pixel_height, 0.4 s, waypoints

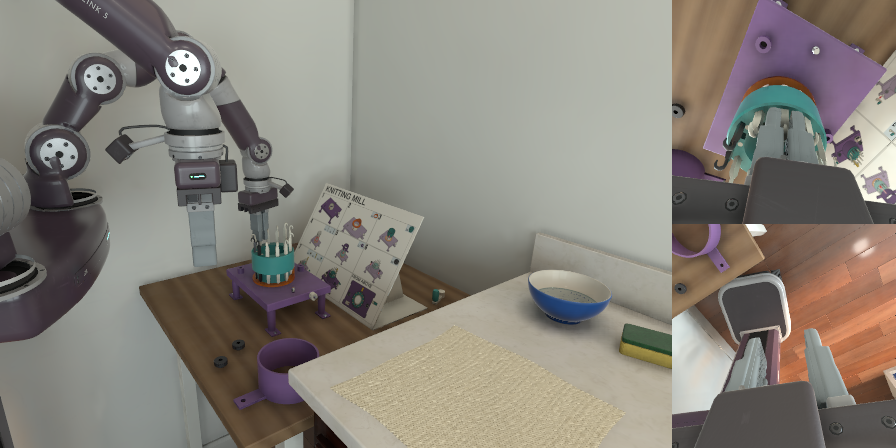R -168 222 549, -1 100 0, 27 0 -96, 36. L -193 406 1110, 0 100 0, 62 0 79, 7. Base. Camera 599, 0 32 95, 100 -1 0

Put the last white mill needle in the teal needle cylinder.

R203248377 L259237184500500499493 B500500500
